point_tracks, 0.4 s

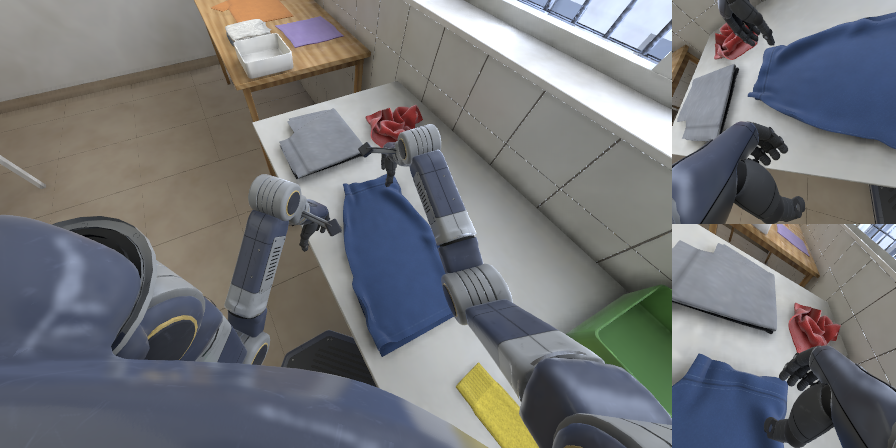R 150 -148 734, 0 52 85, 0 -85 52, 51, tips 15 14 125, 21 80 126, 4 80 126, -13 80 122, -27 83 109. L -59 34 636, -12 68 72, -47 60 -64, 58, tips 15 -11 125, 21 -85 125, 4 -83 125, -13 -82 122, -27 -84 111. Base. Head 17 59. Camera 1430, 0 -52 -86
0: (394.1, 140.3, 0.632)
1: (387.2, 182.2, 0.715)
2: (384.6, 164.3, 0.752)
3: (0.015, 0.014, 0.125)
4: (0.021, 0.080, 0.126)
5: (0.004, 0.080, 0.126)
6: (-0.013, 0.080, 0.122)
7: (-0.027, 0.083, 0.109)
10: (314.9, 201.4, 0.549)
11: (303.6, 246.3, 0.610)
12: (320.0, 226.8, 0.661)
13: (0.015, -0.011, 0.125)
14: (0.021, -0.085, 0.125)
15: (0.004, -0.083, 0.125)
16: (-0.013, -0.082, 0.122)
17: (-0.027, -0.084, 0.111)
base: (0.000, 0.000, 0.000)
head: (0.295, 1.028)

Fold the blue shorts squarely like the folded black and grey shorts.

0: (395.9, 135.7, 0.644)
1: (390.9, 178.0, 0.725)
2: (384.9, 161.0, 0.764)
10: (328.1, 176.2, 0.578)
11: (317.6, 218.0, 0.652)
12: (332.9, 202.6, 0.691)
13: (0.015, -0.013, 0.125)
14: (0.021, -0.080, 0.125)
15: (0.004, -0.081, 0.125)
17: (-0.028, -0.088, 0.109)
